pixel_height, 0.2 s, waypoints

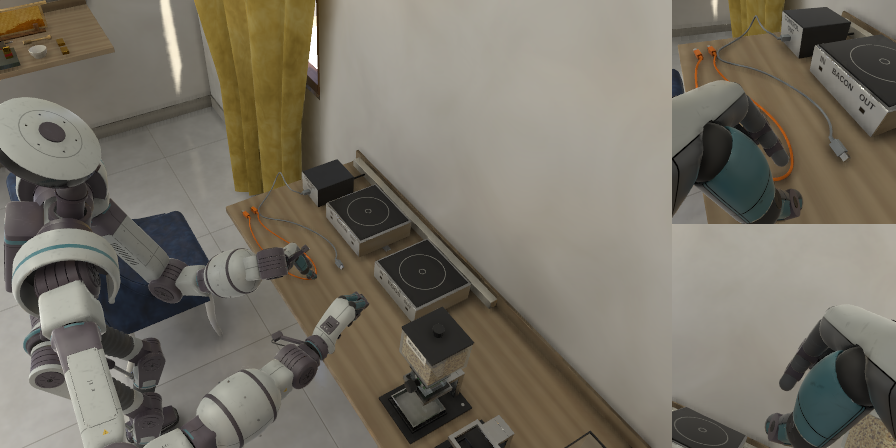R 62 1269 975, 51 58 63, 48 -80 35, 16, tips 21 32 153, 23 83 155, 9 54 93. L -79 1466 1287, 55 83 10, 34 -11 -94, 16, tips 22 -33 153, 23 -83 155, 9 -54 93. Base. Camera 1561, 0 70 72, 100 0 0

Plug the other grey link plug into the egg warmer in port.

R358308290499500501499t500499500i500500499m500500499 L310269092499501500499t500500500i500500500m500500500 B501501501
